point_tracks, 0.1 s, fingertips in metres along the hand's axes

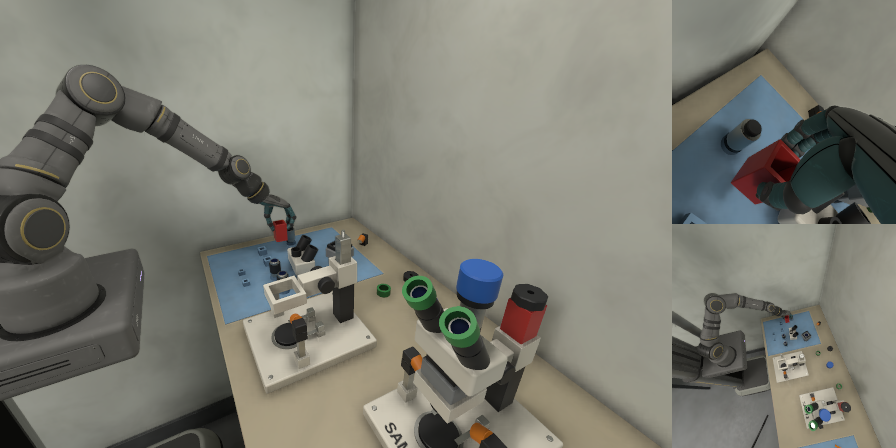R -167 7 944, 1 90 43, 91 -18 37, 28, tips 12 19 104, 18 60 105, 3 60 105. Base. Camera 1284, -1 -90 -44
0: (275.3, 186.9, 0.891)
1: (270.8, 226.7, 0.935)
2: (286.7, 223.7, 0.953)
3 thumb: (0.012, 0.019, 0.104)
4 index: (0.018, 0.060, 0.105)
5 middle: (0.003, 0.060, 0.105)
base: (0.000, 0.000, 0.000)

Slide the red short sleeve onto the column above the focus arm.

0: (276.1, 176.3, 0.833)
1: (273.9, 218.9, 0.879)
2: (285.8, 216.6, 0.891)
3 thumb: (0.014, 0.037, 0.099)
4 index: (0.018, 0.047, 0.102)
5 middle: (0.003, 0.053, 0.103)
